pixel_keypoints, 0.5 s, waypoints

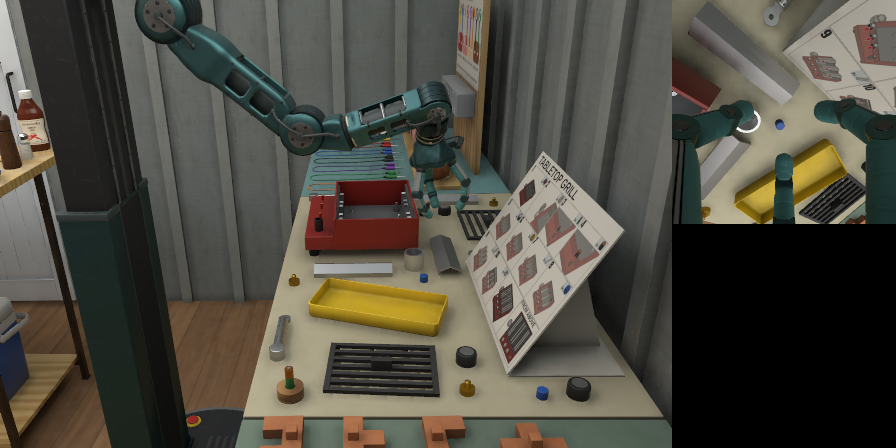R 229 -40 1293, 21 94 27, 15 24 -96, 63, tips 0 -40 153, 34 20 152, -34 20 153. Base. Camera 627, -3 -92 -39

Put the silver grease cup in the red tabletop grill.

R594411512597487506586498506i500500501m500500500
